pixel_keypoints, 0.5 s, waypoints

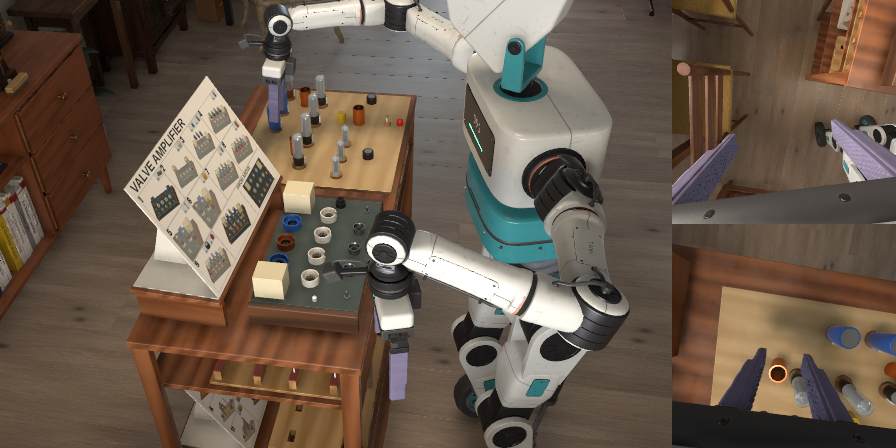R -155 -294 2043, -6 75 66, 17 -64 75, 48. L 86 215 1259, 4 76 65, -13 -64 76, 128. Base. Camera 1233, -4 -76 -65

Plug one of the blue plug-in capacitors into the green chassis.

R436255548432323548438303546 L552621500 B500500500
